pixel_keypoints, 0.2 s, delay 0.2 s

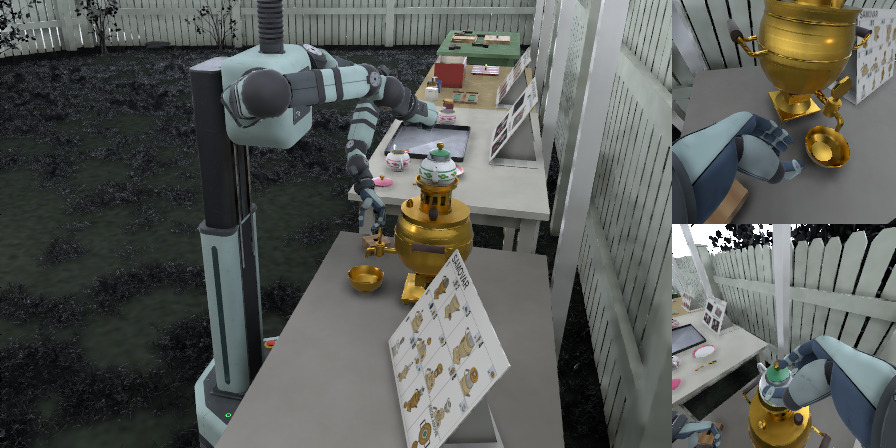R 194 -242 1442, -6 27 96, 100 -3 7, 18, tips 13 18 104, 12 61 105, 6 36 62, -8 34 55. L 95 4 1793, -36 88 -31, -93 -34 12, 23, tips 12 -21 104, 17 -57 106, 3 -57 105, -10 -58 102. Base. Camera 1611, 0 -90 -44

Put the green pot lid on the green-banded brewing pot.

done
